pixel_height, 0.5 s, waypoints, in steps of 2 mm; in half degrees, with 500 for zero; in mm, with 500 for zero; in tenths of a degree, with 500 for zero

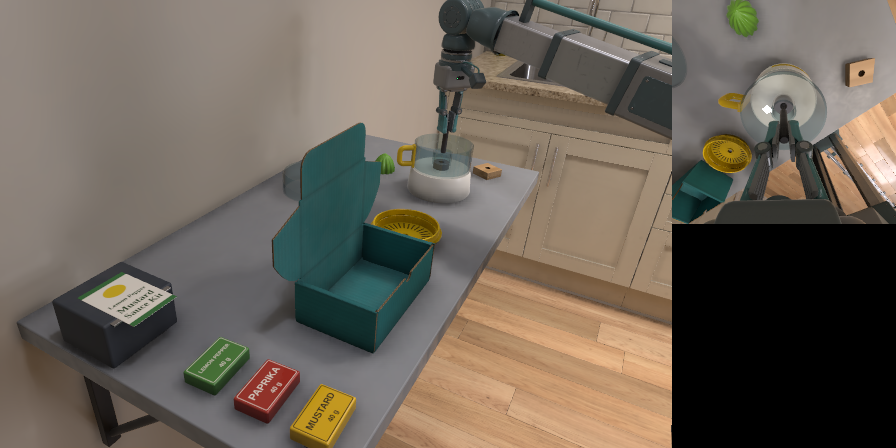R 256 366 1117, 0 100 0, 94 0 35, 11. Base. Camera 1408, 1 49 87, 100 -2 0

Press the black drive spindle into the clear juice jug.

R445133511500500500490 B500500500
